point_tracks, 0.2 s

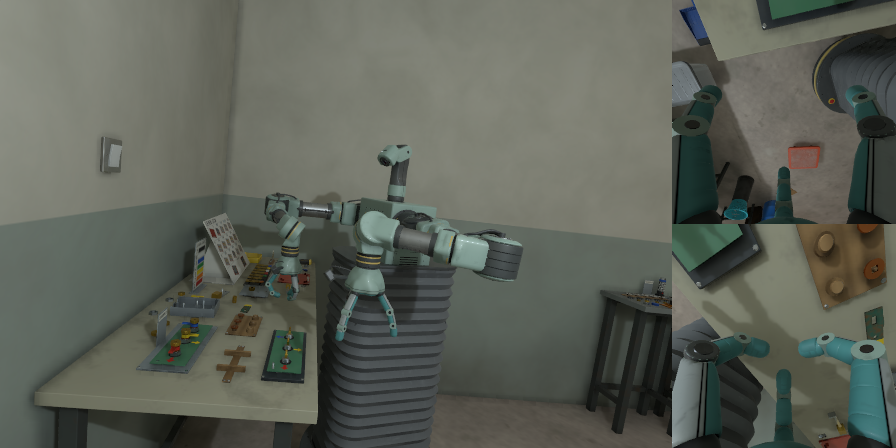R -174 254 1281, -11 99 11, -60 -15 78, 36, tips 0 -26 132, 23 13 132, -23 13 132. L 58 249 908, -11 99 11, -39 -15 91, 142, tips 0 82 147, 71 -41 147, -71 -41 147. Base. Camera 488, 11 -99 -11
0: (287.8, 262.8, 1.268)
1: (288.6, 299.4, 1.259)
2: (280.6, 294.4, 1.303)
3: (0.000, -0.026, 0.132)
4: (0.023, 0.013, 0.132)
5: (-0.023, 0.013, 0.132)
10: (364.8, 277.4, 0.895)
11: (345.1, 312.9, 0.982)
12: (374.8, 339.5, 0.835)
13: (0.000, 0.082, 0.147)
14: (0.071, -0.041, 0.147)
15: (-0.071, -0.041, 0.147)
base: (0.000, 0.000, 0.000)

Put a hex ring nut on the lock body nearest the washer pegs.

0: (287.7, 258.0, 1.311)
1: (287.5, 293.5, 1.300)
2: (281.7, 288.6, 1.349)
4: (0.023, 0.012, 0.132)
